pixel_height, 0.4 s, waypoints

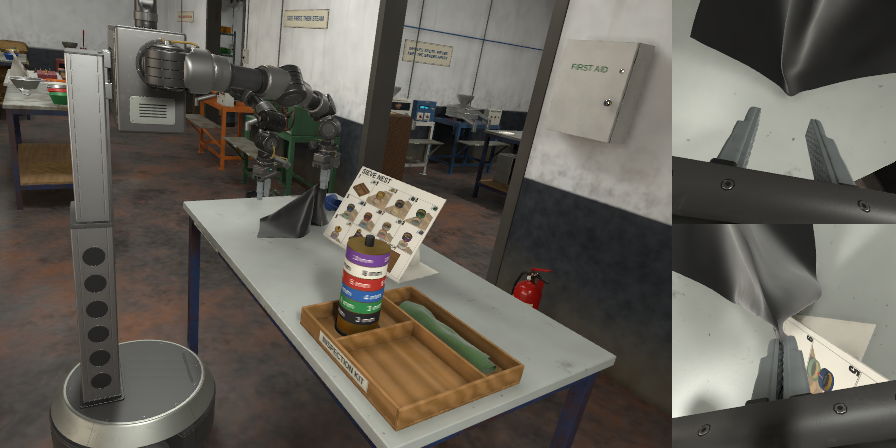R 10 461 1694, 0 100 0, 55 0 83, 2. L -220 550 1774, 0 100 0, -34 0 -94, 46. Base. Camera 654, 4 34 94, 99 -12 0

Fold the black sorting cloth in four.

R323184193500500500499 L262212040499491499500 B500500500
